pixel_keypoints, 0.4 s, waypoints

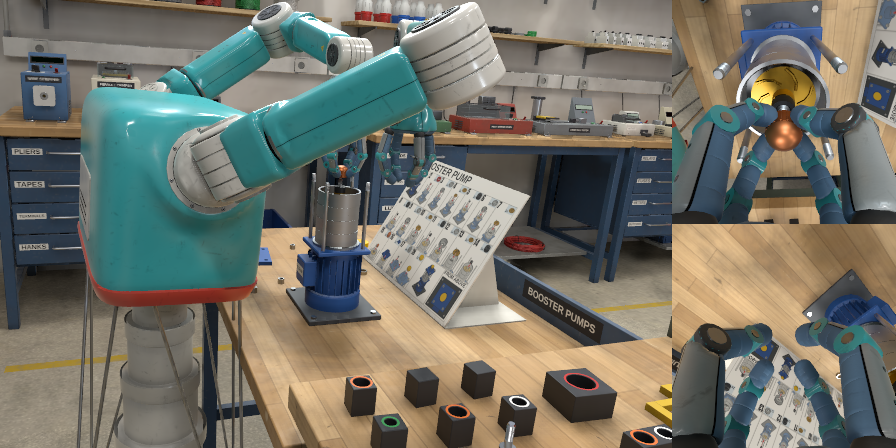R 113 -78 998, -8 96 27, -34 -28 90, 28, tips 0 -21 123, 21 0 123, 0 21 123, -20 0 123. L 11 -104 1161, -7 96 27, 47 -21 86, 19, tips 0 16 122, 16 0 122, 0 -16 123, -16 0 123. Base. Camera 498, 7 -96 -27

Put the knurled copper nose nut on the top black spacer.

R575320499574434498559424502t500500500i501500500m500500500r499500500 L509332501506424496501426506t500488494i483500491m500518490r518500490 B500500500
